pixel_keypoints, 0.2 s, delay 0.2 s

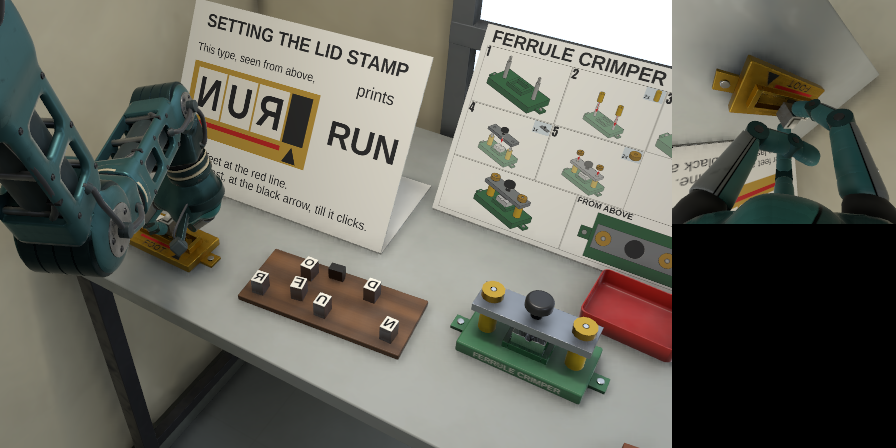R -242 -1 1112, -35 41 84, -77 -64 -1, 30, tips 0 30 106, 17 10 153, -17 10 153. Camera 779, -1 -75 -66

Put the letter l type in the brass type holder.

R353447502349512502331490502t500500500i494497498m505497498
